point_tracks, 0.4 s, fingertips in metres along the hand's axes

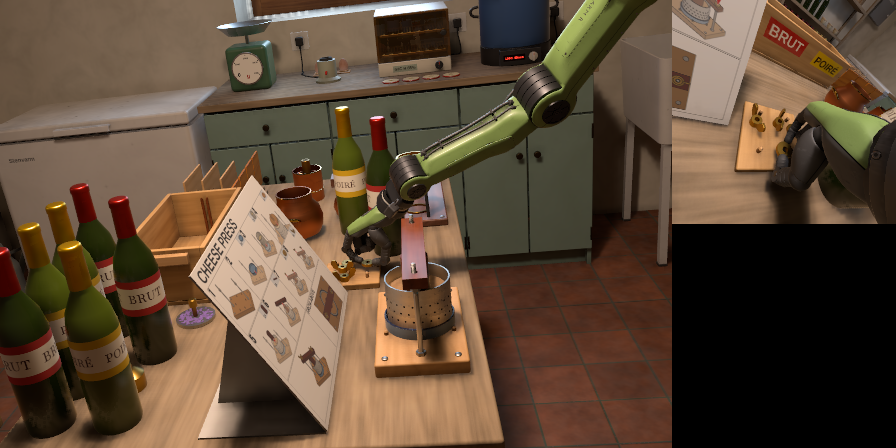R 68 87 1459, 12 92 37, -85 -10 51, 10, tips 18 29 107, 18 64 107, 6 45 63, -10 42 56. Base. Camera 1408, -12 -92 -37
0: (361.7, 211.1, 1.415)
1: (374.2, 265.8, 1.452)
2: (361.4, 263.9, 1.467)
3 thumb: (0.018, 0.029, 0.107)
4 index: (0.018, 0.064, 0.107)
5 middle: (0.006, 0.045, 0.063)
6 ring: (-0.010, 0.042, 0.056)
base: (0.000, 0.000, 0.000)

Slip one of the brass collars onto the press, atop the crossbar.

0: (357.9, 187.0, 1.373)
1: (369.1, 243.4, 1.413)
2: (360.7, 242.1, 1.424)
3 thumb: (0.018, 0.037, 0.103)
4 index: (0.019, 0.055, 0.104)
5 middle: (0.006, 0.044, 0.063)
6 ring: (-0.010, 0.041, 0.056)
